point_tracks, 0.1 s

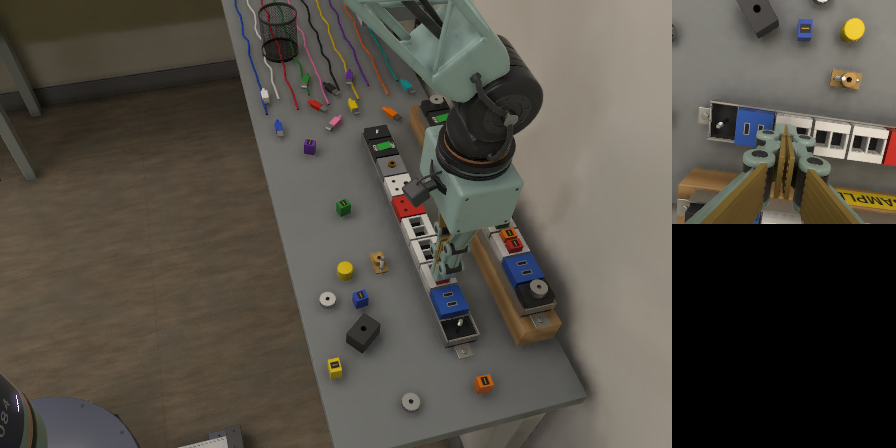R 163 64 909, 0 62 79, -25 -76 60, 0. Base. Camera 817, 1 -62 -78
0: (456.4, 215.6, 0.815)
1: (446.0, 271.1, 0.903)
2: (441.2, 260.4, 0.915)
base: (0.000, 0.000, 0.000)

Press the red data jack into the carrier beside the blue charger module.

0: (453.6, 227.0, 0.834)
1: (443.5, 280.3, 0.922)
2: (438.8, 269.7, 0.934)
